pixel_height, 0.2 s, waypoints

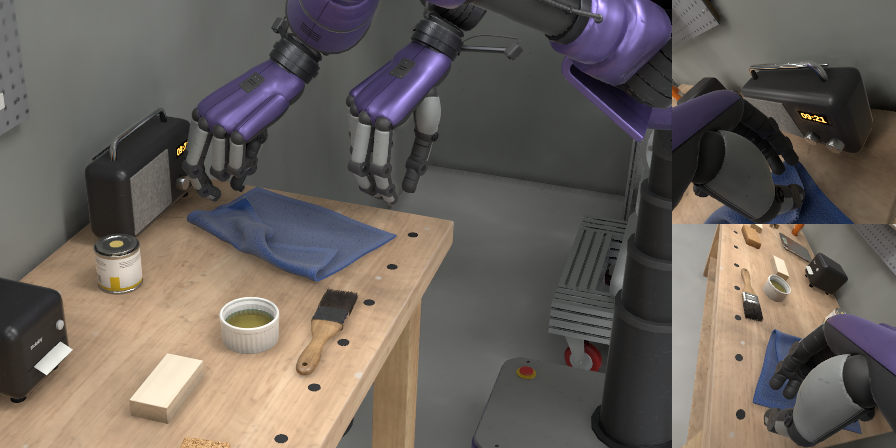R 111 846 1712, 0 100 0, -79 0 -61, 29, tips 26 54 218, 42 110 219, 11 110 220, -17 71 115, -38 68 104. L -199 870 1771, -13 99 5, 82 8 57, 30, tips 26 -54 217, 42 -110 220, 11 -110 219, -17 -70 116, -38 -69 104. Camera 940, 0 48 88, 100 0 0

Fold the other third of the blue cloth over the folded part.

R396184094500500500501t500500500i500500500m500500500l500500500 L226169097498504498499t500500500i500500500m500500500r500499500l501500500
